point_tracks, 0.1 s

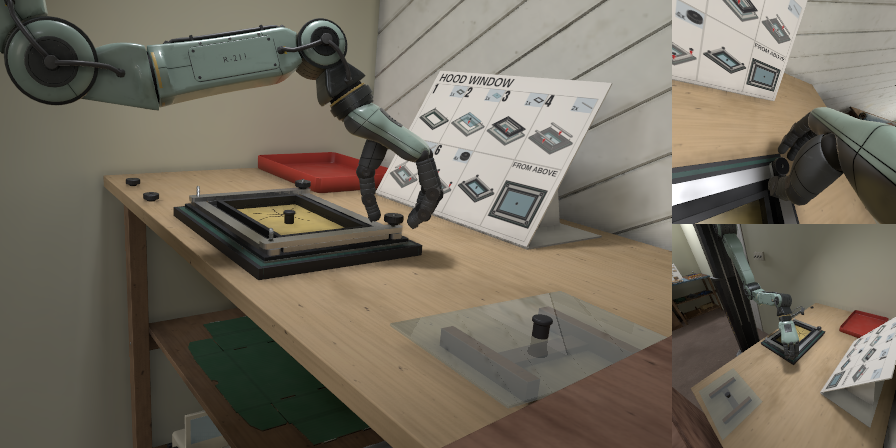R 88 -18 934, -5 97 26, 99 8 -13, 40, tips 19 27 148, 27 86 150, 5 86 150, -16 86 145. Base. Camera 283, 5 -96 -26
0: (399.4, 131.1, 0.903)
1: (373.8, 209.5, 0.938)
2: (413.6, 212.7, 0.930)
3: (0.019, 0.027, 0.148)
4: (0.027, 0.086, 0.150)
5: (0.005, 0.086, 0.150)
6: (-0.016, 0.086, 0.145)
base: (0.000, 0.000, 0.000)

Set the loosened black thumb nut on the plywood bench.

0: (398.8, 131.1, 0.903)
1: (373.2, 209.6, 0.938)
2: (412.9, 212.8, 0.930)
6: (-0.016, 0.086, 0.146)
